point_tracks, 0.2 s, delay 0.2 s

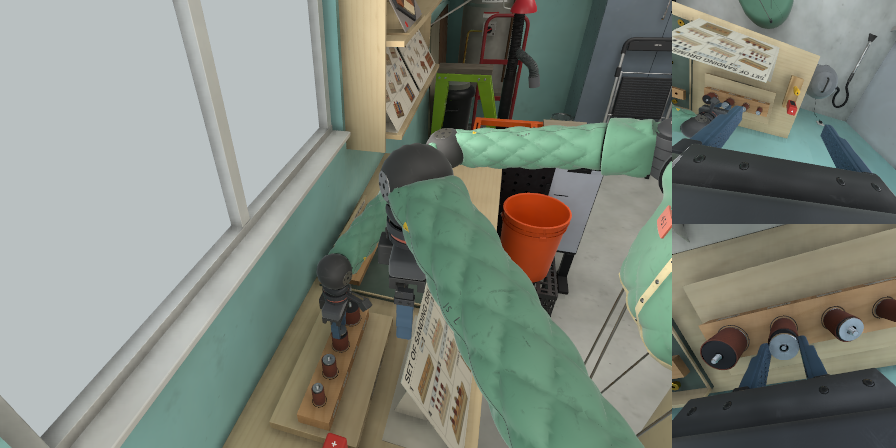R 9 283 1159, 6 80 59, -31 58 -76, 39. L 111 114 637, 7 81 59, -26 58 -77, 110. Base. Camera 1058, -6 -80 -59
0: (335.7, 295.7, 1.088)
1: (341.4, 318.5, 1.182)
2: (334.9, 334.9, 1.137)
10: (411.8, 235.8, 0.567)
11: (402.7, 332.4, 0.587)
12: (413.6, 269.7, 0.687)
base: (0.000, 0.000, 0.000)

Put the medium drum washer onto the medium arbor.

0: (335.8, 298.7, 1.094)
1: (341.1, 322.2, 1.184)
2: (335.5, 336.5, 1.146)
10: (411.9, 235.9, 0.567)
11: (402.8, 332.5, 0.587)
12: (413.7, 269.7, 0.687)
